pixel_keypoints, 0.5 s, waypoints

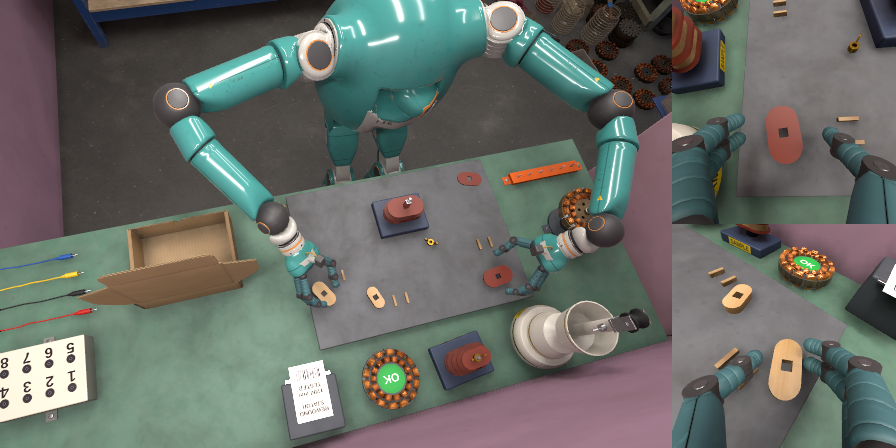R -23 163 1030, 49 75 45, -57 66 -49, 45, tips 0 -32 146, 12 29 147, -12 30 147. L 420 115 1056, -62 43 66, -17 -89 43, 86, tips 0 52 146, 12 -51 147, -12 -51 146. Base. Camera 1062, 8 -34 -94

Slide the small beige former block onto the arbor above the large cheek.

R463547502490596492486605513t500530491i500475494m500476495 L714540500660537502676602499t500500500i500500500m500500500 B500500500
